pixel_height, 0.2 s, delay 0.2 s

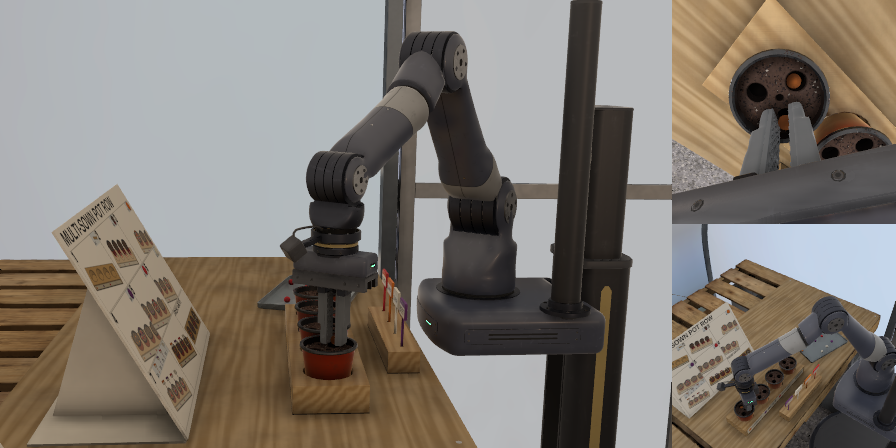R 3 359 1107, 0 100 0, -90 0 43, 12. Base. Camera 447, 0 18 98, 100 -2 0

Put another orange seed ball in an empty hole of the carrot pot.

R333335087500500500497 B500500500
